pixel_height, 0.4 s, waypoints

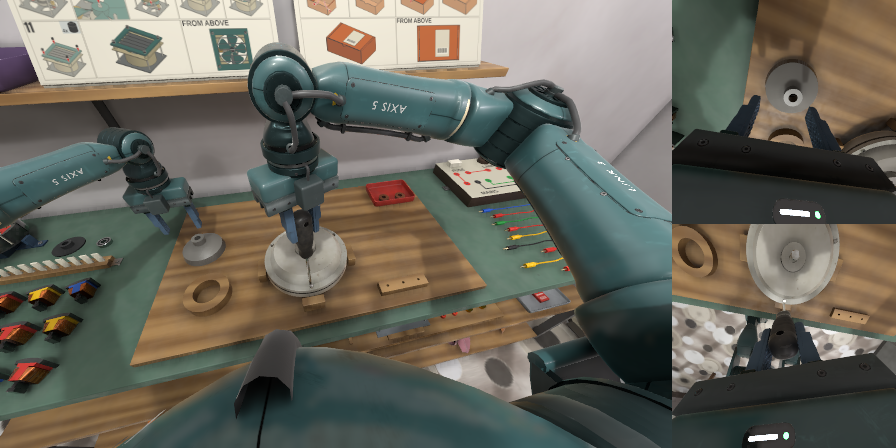R -55 266 259, -1 100 0, 80 0 60, 31. L -388 397 399, 0 100 1, 95 0 30, 64. Base. Camera 517, 0 70 71, 100 0 0

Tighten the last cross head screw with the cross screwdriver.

R302232241500467500491 L181225120500500500500 B500500500
